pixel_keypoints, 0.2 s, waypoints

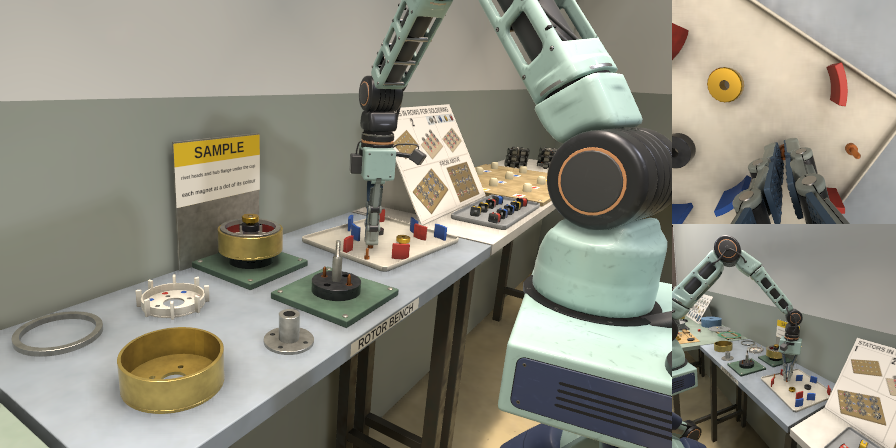R 73 21 1047, -4 96 29, 7 29 -95, 4. Base. Camera 358, 4 -96 -29

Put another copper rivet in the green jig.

R538417489534501487535505492 B500500500
